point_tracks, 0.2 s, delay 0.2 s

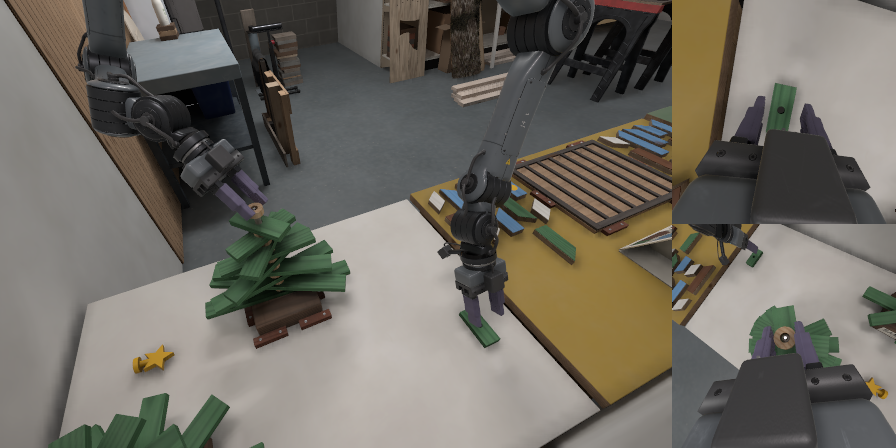R -155 -34 568, 67 70 26, -44 65 -62, 30. L 330 197 668, 26 93 28, -91 33 -25, 52. Base. Camera 696, -6 -71 -70
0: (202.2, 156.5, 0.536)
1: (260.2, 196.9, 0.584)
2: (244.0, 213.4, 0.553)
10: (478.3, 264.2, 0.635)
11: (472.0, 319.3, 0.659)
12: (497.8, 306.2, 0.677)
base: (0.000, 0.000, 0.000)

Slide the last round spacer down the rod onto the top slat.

0: (205.2, 165.3, 0.548)
1: (257.3, 208.9, 0.586)
2: (251.0, 215.5, 0.574)
10: (473.1, 266.9, 0.655)
11: (470.8, 322.7, 0.668)
12: (496.5, 309.8, 0.686)
